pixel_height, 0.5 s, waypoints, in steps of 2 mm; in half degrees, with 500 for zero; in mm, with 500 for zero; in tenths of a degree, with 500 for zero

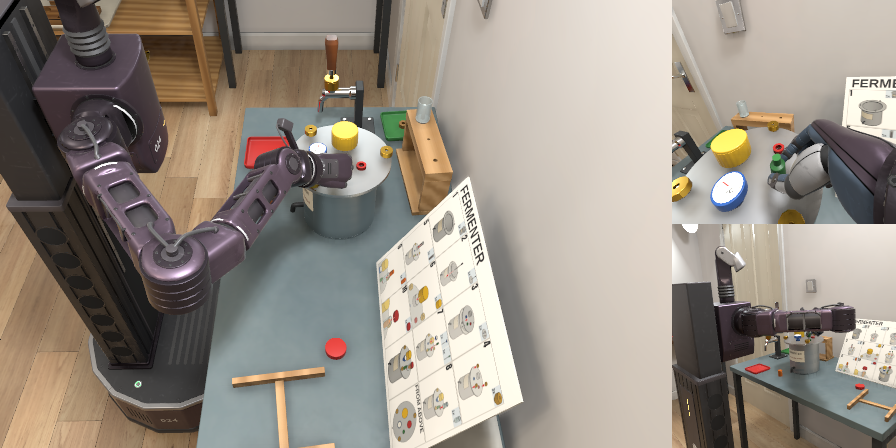R 4 762 803, -1 71 71, 100 0 1, 7, tips 13 26 104, 13 52 105, 5 38 53, -9 36 47, -18 35 43. Base. Camera 1722, 1 76 65, 100 -1 0

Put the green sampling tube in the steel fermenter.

R334167474500500500493t501513496i502489496m500500500r500500500l500500500 B500500500
